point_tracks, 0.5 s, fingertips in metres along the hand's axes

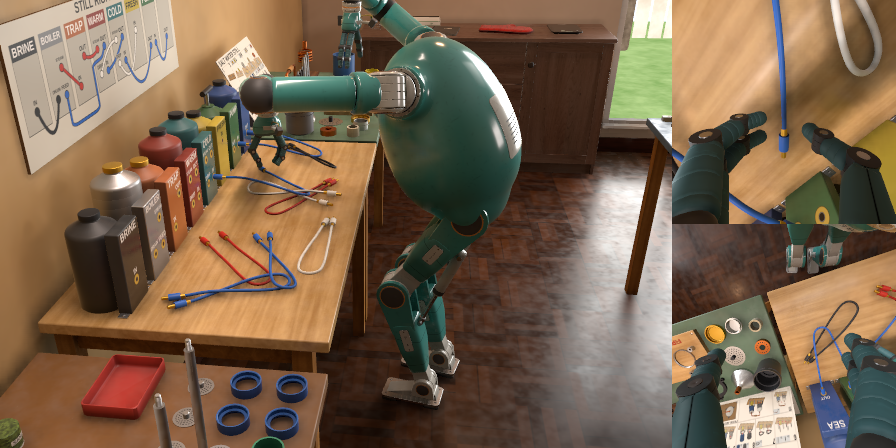R 52 -534 2196, 2 89 45, -37 43 -82, 126, tips 0 -75 146, 12 74 147, -12 74 147. L -209 -193 2096, -1 90 44, -85 22 -47, 38, tips 0 29 146, 12 -27 147, -12 -27 147. Base. Camera 821, -2 -89 -45
0: (350.9, 19.1, 2.142)
1: (358.9, 52.3, 2.257)
2: (342.8, 62.5, 2.136)
3 thumb: (0.000, -0.075, 0.146)
4 index: (0.012, 0.074, 0.147)
5 middle: (-0.012, 0.074, 0.147)
10: (266.0, 122.7, 2.044)
11: (258.6, 161.9, 2.082)
12: (275.7, 158.7, 2.110)
13 thumb: (0.000, 0.029, 0.146)
14 index: (0.012, -0.027, 0.147)
15 middle: (-0.012, -0.027, 0.147)
base: (0.000, 0.000, 0.000)

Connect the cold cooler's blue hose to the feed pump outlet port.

0: (350.9, 19.0, 2.142)
1: (358.9, 52.3, 2.256)
2: (342.8, 62.5, 2.136)
10: (265.7, 117.6, 2.037)
11: (258.3, 157.0, 2.076)
12: (275.3, 153.8, 2.103)
13 thumb: (0.000, 0.027, 0.146)
14 index: (0.012, -0.026, 0.147)
15 middle: (-0.012, -0.026, 0.147)
